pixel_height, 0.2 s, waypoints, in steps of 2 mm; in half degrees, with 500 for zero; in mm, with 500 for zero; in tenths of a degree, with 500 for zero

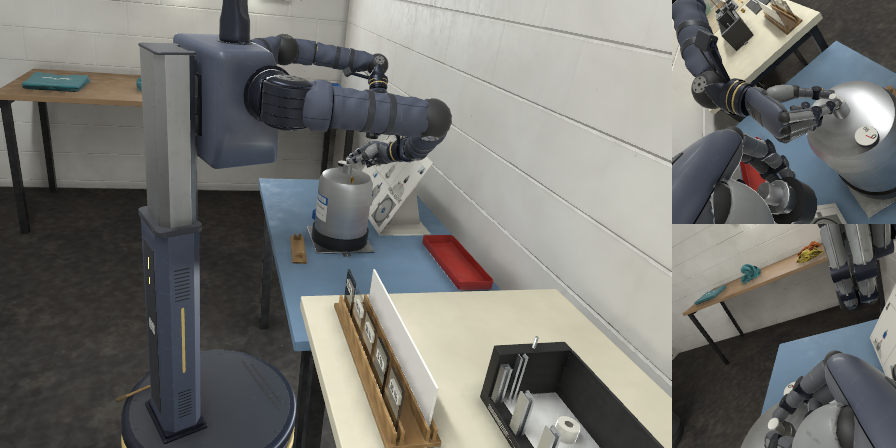R 96 504 1576, -86 50 -3, -4 0 100, 2, tips 15 34 124, 17 57 125, 7 45 63, -10 43 56, -22 42 51. L 166 444 1715, 0 100 0, -17 0 99, 34, tips 14 -22 124, 23 -71 125, 6 -71 125, -10 -42 56, -22 -42 51. Base. Camera 1502, 4 42 91, 99 -10 0

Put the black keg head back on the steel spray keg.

R353153509499500499512t500490500i499510500m500500502r500499502l500499501 L372130529500500500486t501477494i499512497m500511496r500500500l500500500 B500500500
